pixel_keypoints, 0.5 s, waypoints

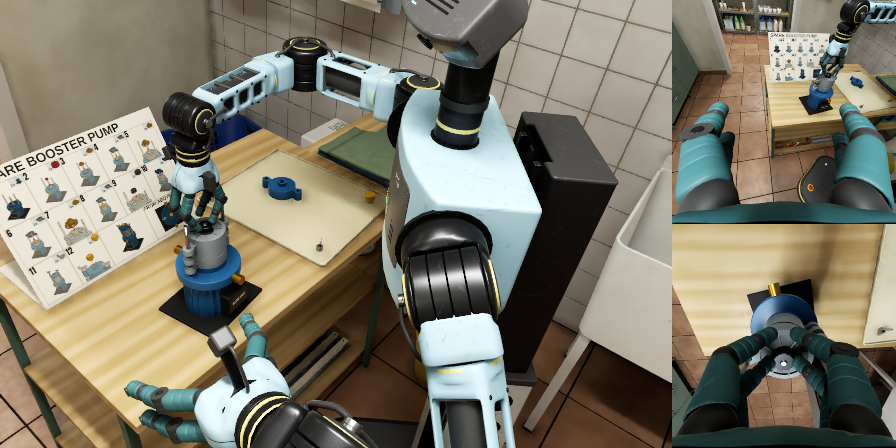R -268 -13 1063, -8 78 62, 66 -42 62, 12, tips 19 -14 131, 19 14 131, -19 17 132, -19 -17 132. L -142 153 575, -59 -14 79, 76 -42 50, 112, tips 19 66 131, 19 -66 131, -19 -66 131, -19 66 131. Base. Camera 1670, 8 -78 -62

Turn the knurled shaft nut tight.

R360411502357492504372484501t500500500i500500500m500473487r500532483 L420784501418665501309767500 B500500500
